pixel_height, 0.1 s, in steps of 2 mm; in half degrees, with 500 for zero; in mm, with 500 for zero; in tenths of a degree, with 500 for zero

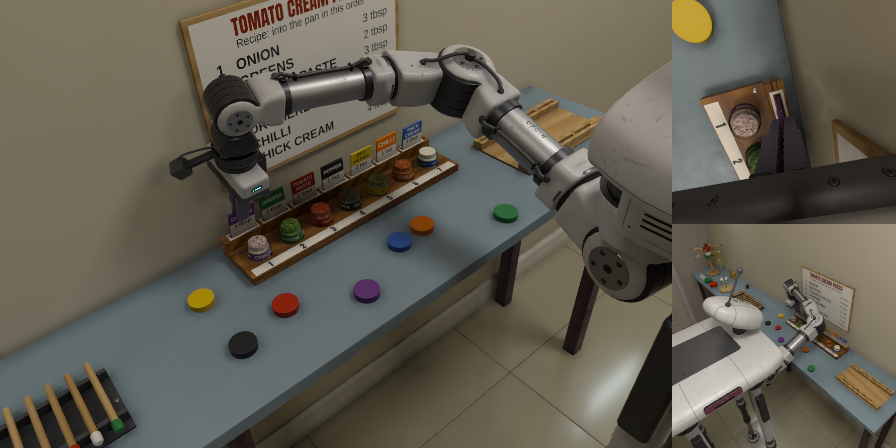R -207 571 749, -16 97 21, -59 -26 76, 3. Base. Camera 1379, -5 63 77, 100 8 0

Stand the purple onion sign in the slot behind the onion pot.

R239212401500500500502 B500500500
